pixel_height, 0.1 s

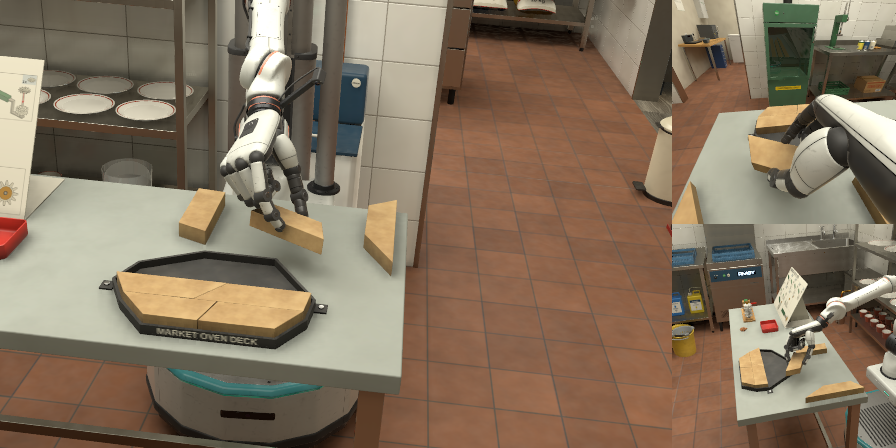R -37 635 1255, 45 82 -37, -51 -11 -85, 30, tips 21 31 176, 21 102 178, 9 64 89, -14 61 80, -31 59 72. Base. Camera 730, 3 46 89, 100 -7 0

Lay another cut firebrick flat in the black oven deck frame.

R283216095498490500485t502522495i503478495m500500500r500500500l501499500 B500500500
